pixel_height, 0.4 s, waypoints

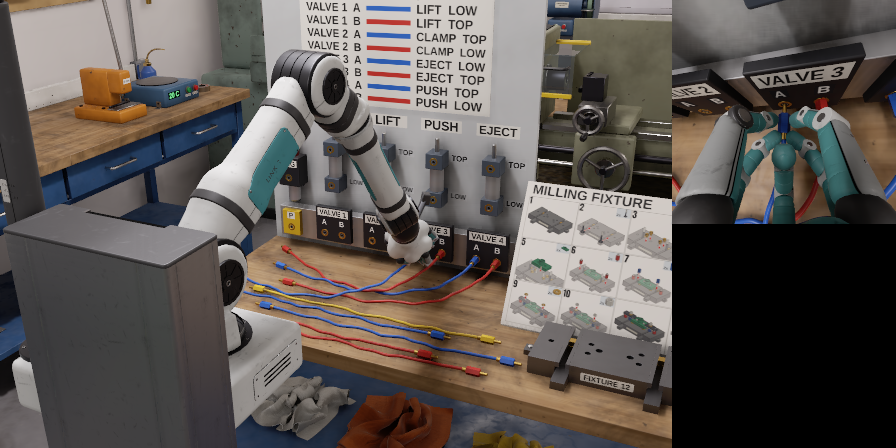R 157 737 1613, 21 68 70, 14 69 -71, 21, tips 0 -25 147, 23 -7 147, 6 8 145, 12 -17 93, -10 -4 145. Base. Camera 799, -1 38 93, 100 3 0

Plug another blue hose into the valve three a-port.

R415253062500500500485t500500500i500500499m491492493r500500501l509507493 B500500500
